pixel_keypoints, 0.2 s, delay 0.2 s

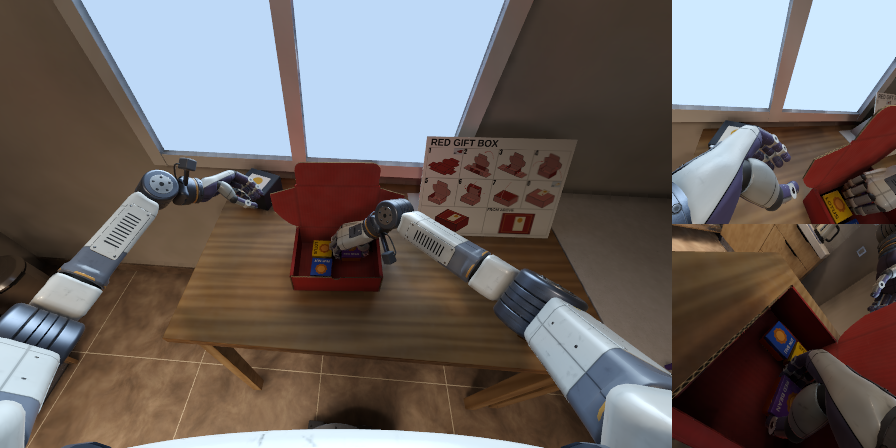R 44 90 820, 6 50 86, -100 2 5, 52, tips 15 12 124, 21 80 125, 4 80 125, -13 80 121, -27 82 109. L -216 -68 738, 76 46 45, -8 76 -64, 28, tips 15 -25 125, 21 -69 125, 4 -68 125, -12 -69 122, -28 -71 109. Base. Head 0 50. Camera 709, 0 -64 -77

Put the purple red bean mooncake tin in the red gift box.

R513515500528543500501544501t500497500i500503500m500503500r500503500l500502500 L375424500t500500499i500500500m500500500r500500500l500500500 B500500500
